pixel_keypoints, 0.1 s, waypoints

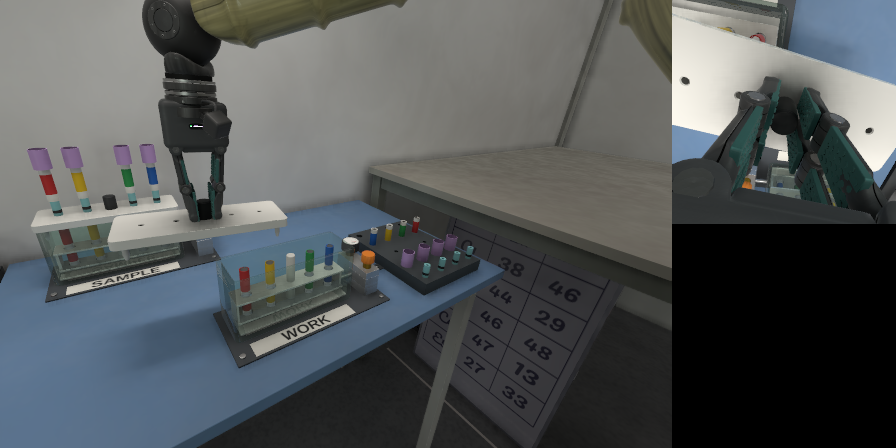R -203 -30 463, -7 92 40, -88 13 -46, 19. Camera 1244, 6 -91 -40

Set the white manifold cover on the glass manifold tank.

R418362564426474548414477567
